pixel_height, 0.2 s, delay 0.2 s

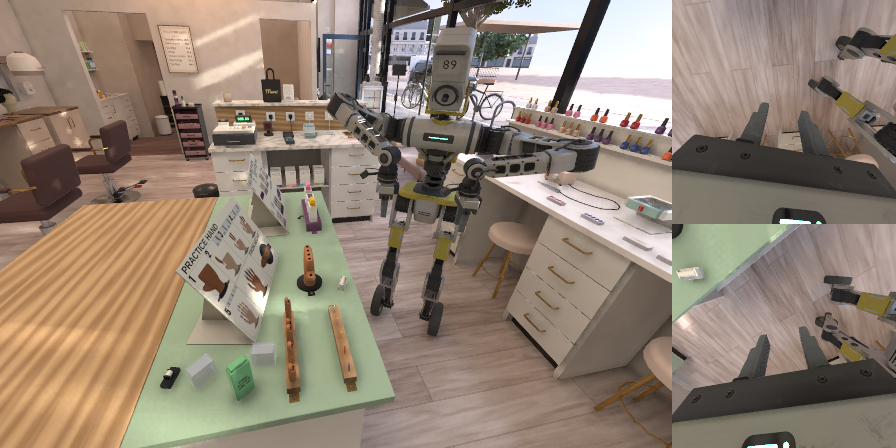R 188 490 935, 0 100 0, 13 0 99, 42. L 454 506 867, 0 100 0, 13 0 99, 42. Base. Camera 696, 1 51 86, 100 -2 0

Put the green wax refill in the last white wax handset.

R383210207500500500500 L459224189500500500500 B615513628
